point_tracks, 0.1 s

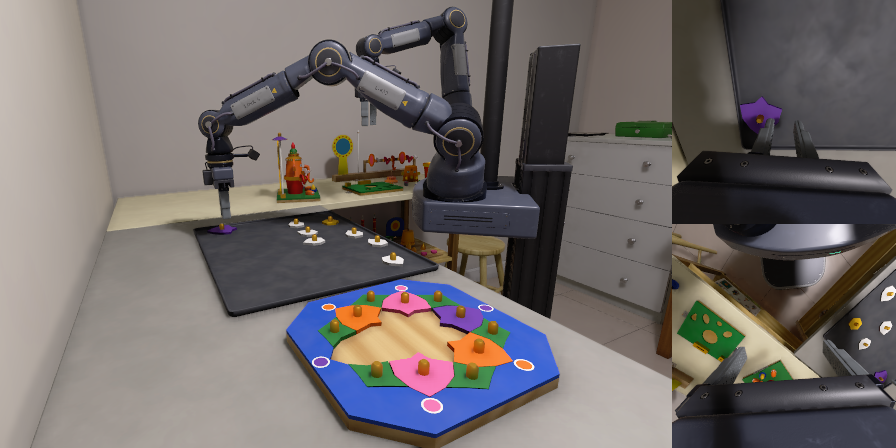R 109 -334 1258, 2 96 27, -30 27 -92, 110. L -288 -30 1004, 3 96 27, 36 24 -90, 28. Base. Camera 304, -2 -96 -27
0: (368.3, 81.9, 1.226)
1: (372.4, 120.4, 1.318)
2: (363.6, 121.4, 1.199)
10: (219.7, 165.4, 0.972)
11: (225.6, 213.6, 0.983)
12: (223.7, 209.6, 1.026)
base: (0.000, 0.000, 0.000)

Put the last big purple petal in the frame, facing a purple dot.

0: (368.3, 81.9, 1.226)
1: (372.3, 120.5, 1.318)
2: (363.6, 121.4, 1.199)
10: (216.1, 166.7, 0.997)
11: (221.8, 213.6, 1.008)
12: (219.6, 209.7, 1.051)
